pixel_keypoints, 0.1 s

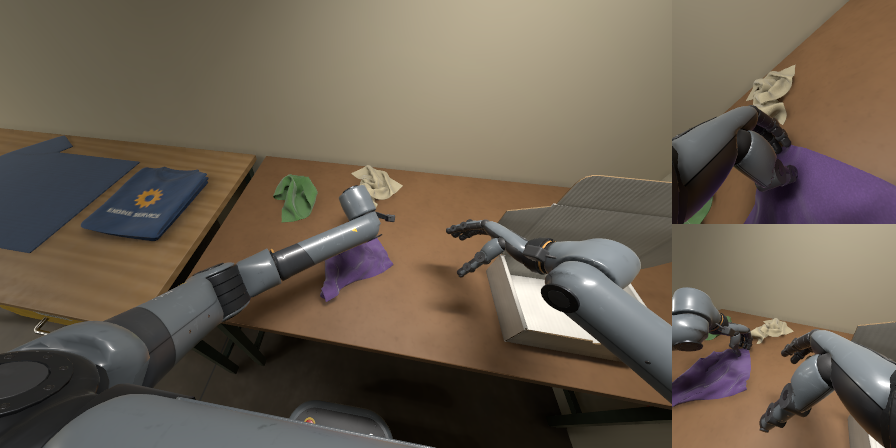R 282 61 558, -56 44 70, 11 -80 59, 89, tips 16 -6 124, 28 100 125, 6 100 125, -17 100 121. L 87 3 798, 0 66 75, -20 73 -65, 28, tips 16 -24 123, 26 -69 124, 6 -69 124, -15 -69 121. Base. Head 9 49. Camera 625, 0 -66 -75

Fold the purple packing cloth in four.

Rt500500500i500500500m500500500r500500500 L529461505t500500500i500500500m500500500r500500500 B500500500
